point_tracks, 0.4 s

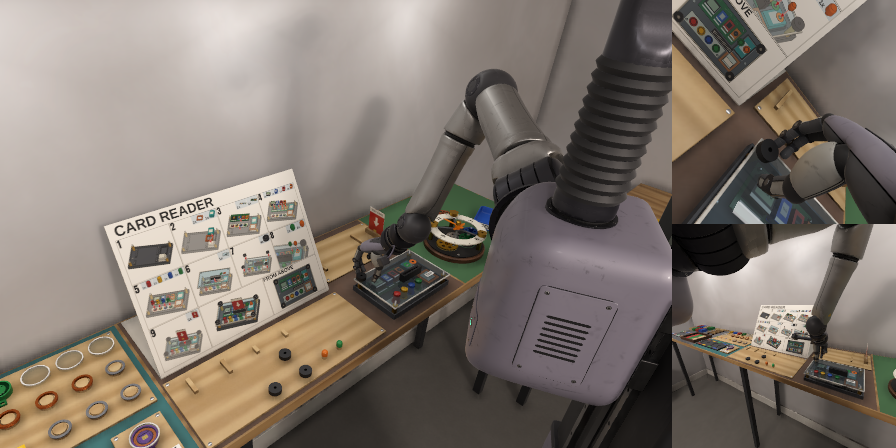R 76 118 1119, -6 85 52, -67 -42 61, 31, tips 13 19 105, 21 64 106, 5 61 105, -8 34 55. Base. Camera 724, 6 -85 -52
0: (372.2, 230.0, 1.056)
1: (374.6, 277.9, 1.103)
2: (359.3, 267.5, 1.134)
3: (0.013, 0.019, 0.105)
4: (0.021, 0.064, 0.106)
5: (0.005, 0.061, 0.105)
6: (-0.008, 0.034, 0.055)
base: (0.000, 0.000, 0.000)

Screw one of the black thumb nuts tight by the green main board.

0: (360.1, 229.3, 1.058)
1: (362.6, 276.8, 1.107)
2: (348.7, 267.1, 1.135)
3: (0.013, 0.020, 0.105)
4: (0.020, 0.059, 0.105)
5: (0.005, 0.059, 0.105)
6: (-0.008, 0.033, 0.055)
base: (0.000, 0.000, -0.001)
